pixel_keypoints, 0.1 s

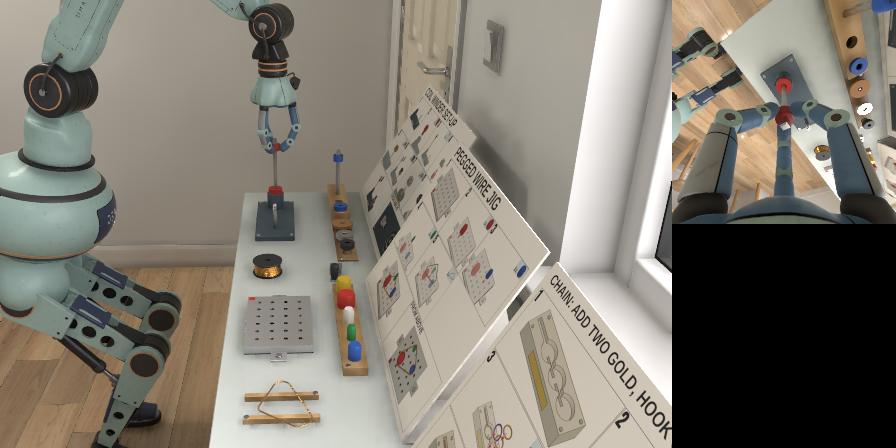R -131 -168 1486, -1 91 40, 56 34 -76, 16, tips 0 -15 146, 14 8 146, -14 8 146. Base. Camera 1357, 2 -92 -40

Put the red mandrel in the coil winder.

R437302501436383498440386505t500515492i481489488m520489487 B500500500
